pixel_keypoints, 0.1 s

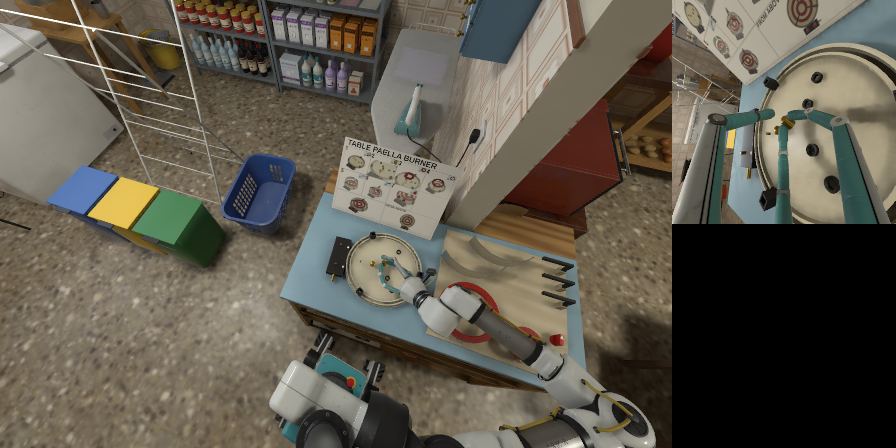R 176 141 977, -37 -40 84, 24 83 50, 20, tips 0 -23 200, 13 5 199, -12 6 200. Base. Camera 1797, -1 -47 -88

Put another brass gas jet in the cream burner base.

R567585501547552505548561497i492499498m508498498 B500500500
